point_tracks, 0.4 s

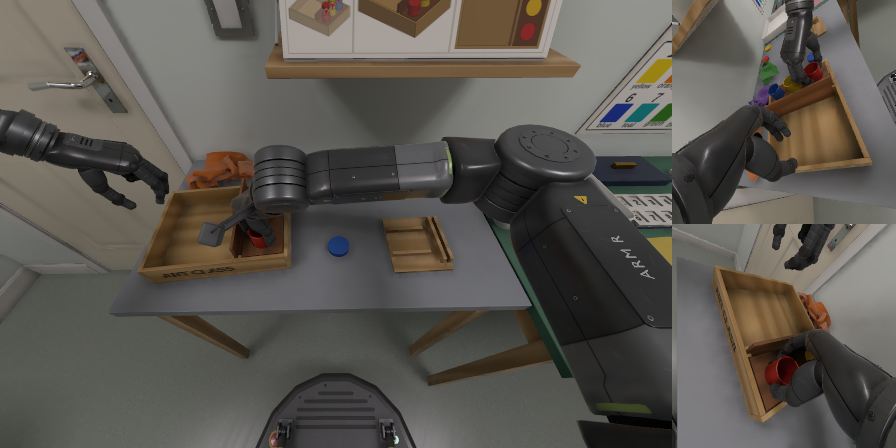R -157 21 485, 0 62 79, -76 -51 40, 36, tips 15 20 124, 25 70 125, 6 71 125, -10 43 56, -22 42 51. L -372 -48 452, 0 61 79, -91 33 -26, 35, tips 15 -22 124, 24 -71 125, 6 -72 125, -10 -40 66, -22 -39 59. Base. Head 0 42. Camera 469, 0 -62 -79
0: (241.1, 191.7, 0.390)
1: (268.2, 240.6, 0.474)
2: (251.4, 226.4, 0.496)
3: (0.015, 0.020, 0.124)
4: (0.025, 0.070, 0.125)
5: (0.006, 0.071, 0.125)
6: (-0.010, 0.043, 0.056)
7: (-0.022, 0.042, 0.051)
10: (92.5, 144.0, 0.358)
11: (127.1, 202.9, 0.445)
12: (158.8, 194.2, 0.460)
13: (0.015, -0.022, 0.124)
14: (0.024, -0.071, 0.125)
15: (0.006, -0.072, 0.125)
16: (-0.010, -0.040, 0.066)
17: (-0.022, -0.039, 0.059)
base: (0.000, 0.000, 0.000)
head: (-0.001, 0.732)

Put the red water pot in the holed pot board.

0: (241.2, 191.9, 0.390)
1: (270.5, 242.6, 0.471)
2: (249.4, 224.8, 0.499)
3: (0.014, 0.012, 0.124)
4: (0.025, 0.079, 0.125)
5: (0.006, 0.079, 0.125)
6: (-0.010, 0.042, 0.058)
7: (-0.022, 0.041, 0.052)
10: (92.4, 143.9, 0.358)
11: (127.0, 202.8, 0.445)
12: (158.8, 194.2, 0.459)
13: (0.015, -0.021, 0.124)
17: (-0.021, -0.040, 0.059)
